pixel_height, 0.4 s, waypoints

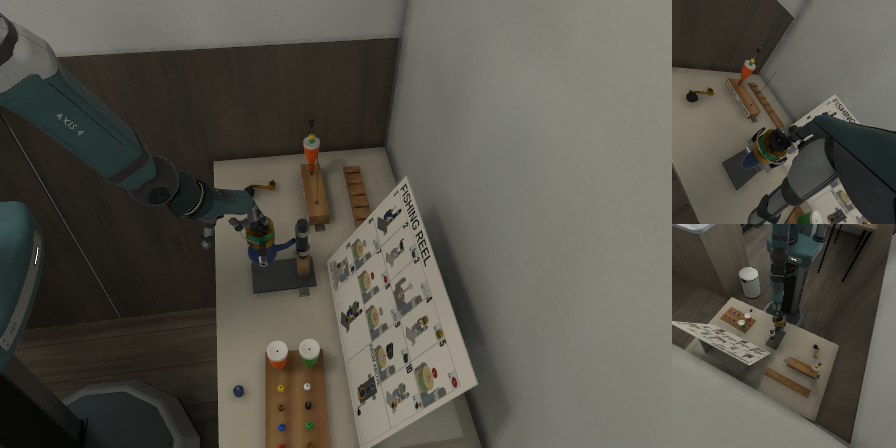R -161 766 603, 0 100 0, 88 0 48, 73, tips 15 -12 123, 16 108 123, 7 44 74. Base. Camera 973, 3 77 63, 100 -4 0

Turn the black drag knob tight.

R220229206500495500501t500500500i498500500m500499500 B500500500
